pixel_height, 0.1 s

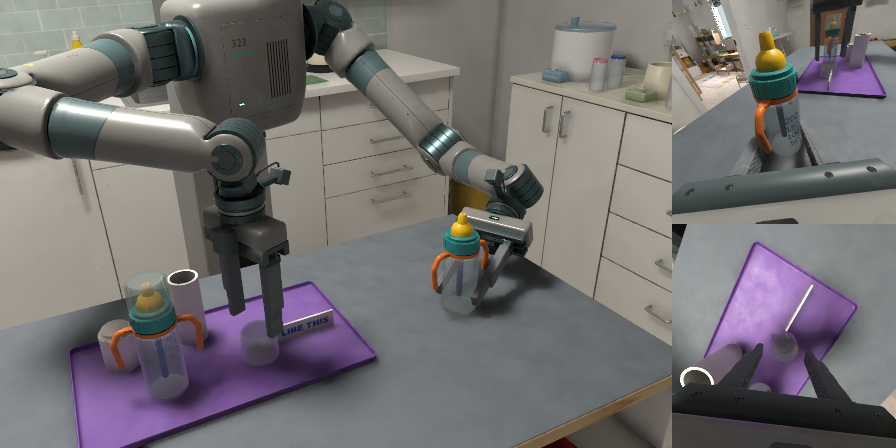R -141 488 713, 0 100 0, 73 0 -68, 76. L 184 530 828, -56 41 -72, -79 0 61, 56. Base. Camera 563, -2 43 90, 100 4 0

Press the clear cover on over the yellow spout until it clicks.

R257331046500499500498 L458290032500500500490 B500500500
